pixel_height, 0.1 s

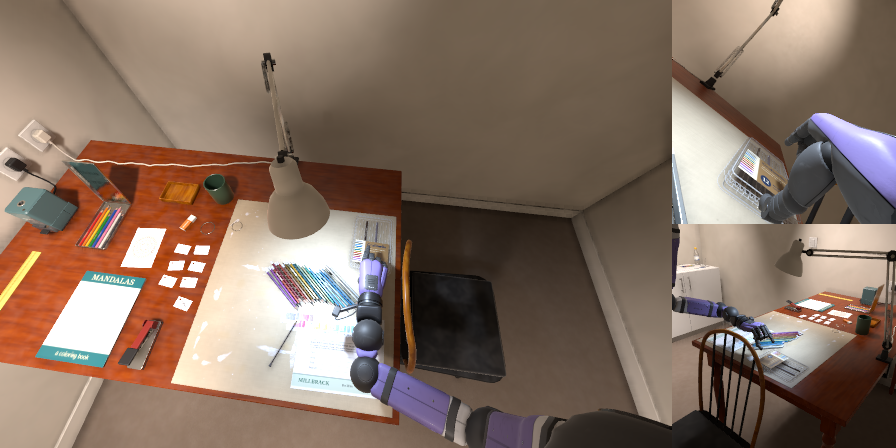R 95 754 261, 10 78 62, 10 -63 77, 47, tips 15 2 122, 15 92 122, 6 37 87, -9 31 78, -18 33 70. Base. Camera 826, 0 89 46, 100 0 0

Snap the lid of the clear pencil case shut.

R368256072501501500499t500500500i500500501m500500500r500500499l500500501 B500500500
